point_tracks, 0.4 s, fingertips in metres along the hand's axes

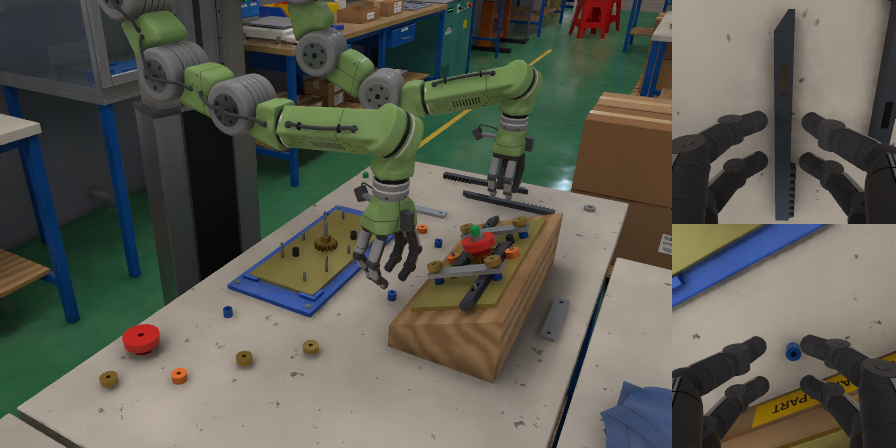R 88 85 1033, -1 89 45, 81 -26 52, 26, tips 18 -21 146, 18 21 147, -18 21 147, -18 -21 147. L 396 -83 1398, -1 89 45, 53 -38 76, 26, tips 18 21 146, 18 -21 147, -18 -21 146, -18 21 146. Base. Camera 598, 0 -89 -45
0: (388.7, 209.6, 0.979)
1: (375.3, 275.7, 1.021)
2: (395.4, 267.8, 1.045)
3 thumb: (0.018, -0.021, 0.146)
4 index: (0.018, 0.021, 0.147)
5 middle: (-0.018, 0.021, 0.147)
6 ring: (-0.018, -0.021, 0.147)
10: (510.3, 139.2, 1.344)
11: (506.2, 184.6, 1.415)
12: (500.1, 191.2, 1.381)
13 thumb: (0.018, 0.021, 0.146)
14 index: (0.018, -0.021, 0.147)
15 middle: (-0.018, -0.021, 0.146)
16 ring: (-0.018, 0.021, 0.146)
base: (0.000, 0.000, 0.000)

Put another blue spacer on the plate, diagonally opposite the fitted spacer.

0: (390.1, 209.1, 0.985)
1: (387.2, 278.0, 1.018)
2: (386.3, 264.4, 1.059)
10: (510.2, 139.1, 1.344)
11: (506.2, 184.6, 1.415)
12: (500.1, 191.1, 1.381)
14 index: (0.018, -0.020, 0.146)
